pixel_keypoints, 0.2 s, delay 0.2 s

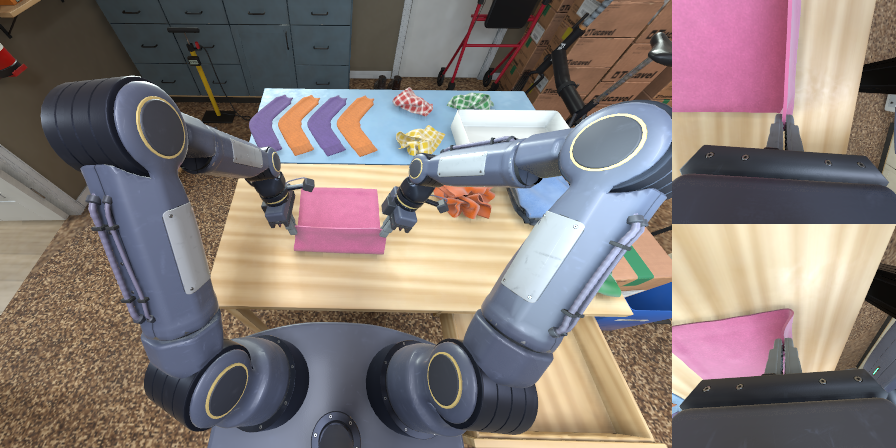R 133 21 739, -31 61 73, -1 76 -65, 3. L -120 15 744, 20 65 74, -5 76 -65, 3. Base. Camera 1527, 0 -54 -84

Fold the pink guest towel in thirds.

R563449586544498549545503554 L446443585458499554459495549 B500500500
